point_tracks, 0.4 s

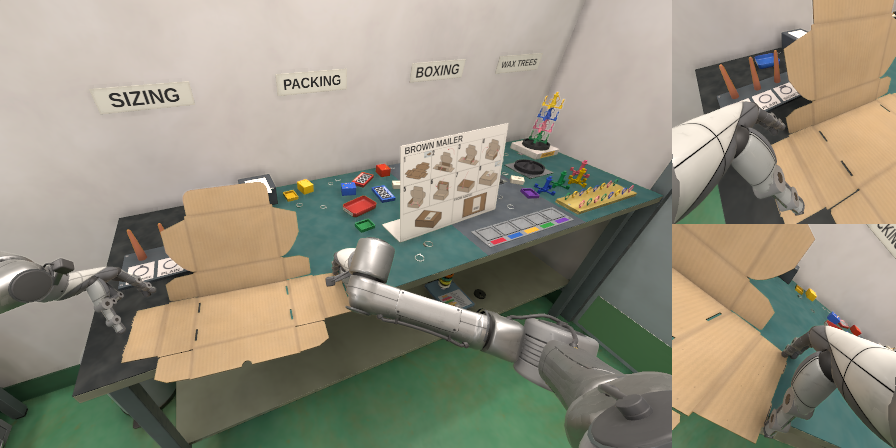R 22 160 804, -1 76 65, -30 -62 72, 102, tips 9 -9 133, 25 105 137, 7 113 136, -11 43 71. L -442 184 671, 51 75 42, 14 41 -90, 104, tips 9 10 133, 26 -113 135, 7 -113 135, -11 -44 72. Base. Head -23 37. Camera 1446, 0 -80 -60
0: (344.8, 251.9, 0.726)
1: (350.9, 302.4, 0.759)
2: (336.3, 266.9, 0.848)
3: (0.009, -0.009, 0.133)
4: (0.025, 0.105, 0.137)
5: (0.007, 0.113, 0.136)
6: (-0.011, 0.043, 0.071)
10: (88.4, 268.9, 0.621)
11: (120.8, 326.3, 0.615)
12: (146.5, 289.1, 0.727)
13: (0.009, 0.010, 0.133)
14: (0.026, -0.113, 0.135)
15: (0.007, -0.113, 0.135)
16: (-0.011, -0.044, 0.072)
base: (0.000, 0.000, 0.000)
head: (-0.395, 0.645)

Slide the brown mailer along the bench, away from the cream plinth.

0: (345.2, 252.7, 0.728)
1: (351.3, 302.7, 0.762)
2: (336.9, 268.4, 0.849)
3: (0.009, -0.010, 0.133)
4: (0.026, 0.099, 0.138)
6: (-0.011, 0.043, 0.072)
10: (115.2, 271.2, 0.654)
11: (142.7, 327.5, 0.649)
12: (163.7, 292.3, 0.761)
